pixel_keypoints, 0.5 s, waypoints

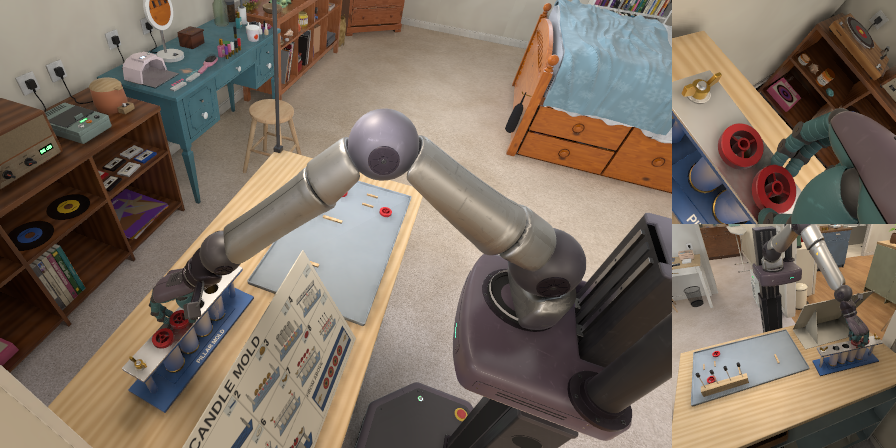R -334 198 839, -8 71 70, -99 -10 -1, 36, tips 15 21 124, 24 71 125, 6 71 125, -10 42 56, -22 42 51. Base. Camera 891, 8 -71 -70

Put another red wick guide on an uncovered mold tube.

R333587505354639504335637504t501507498i500496499m500497499r500500501l500500500 B500500500
